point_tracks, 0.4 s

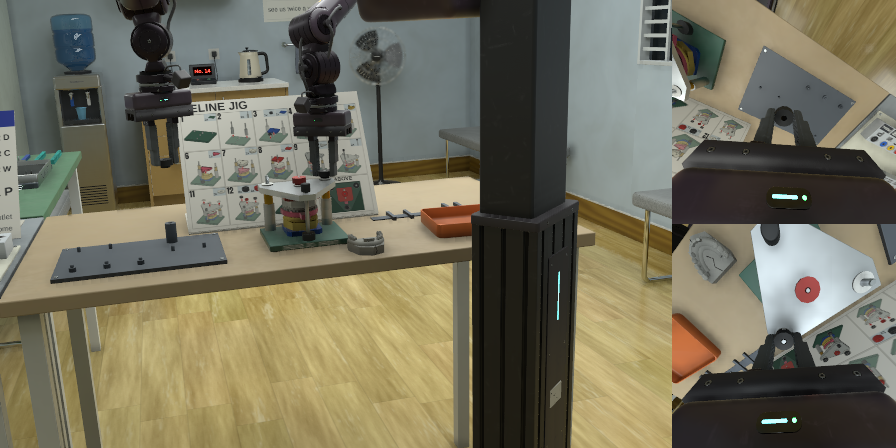R -23 -111 1535, 5 96 26, -95 -4 32, 26. L -314 -121 1361, 4 96 26, -79 19 -58, 25. Base. Camera 413, -5 -97 -26
0: (320.7, 110.8, 1.504)
1: (334.4, 169.3, 1.528)
2: (313.3, 169.0, 1.542)
10: (156.6, 90.6, 1.330)
11: (152.0, 158.7, 1.348)
12: (175.1, 155.2, 1.374)
base: (0.000, 0.000, 0.000)

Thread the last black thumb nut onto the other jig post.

0: (320.4, 111.0, 1.505)
1: (325.8, 170.9, 1.518)
2: (321.0, 168.0, 1.553)
10: (156.7, 90.5, 1.330)
11: (154.2, 158.2, 1.350)
12: (173.0, 155.4, 1.372)
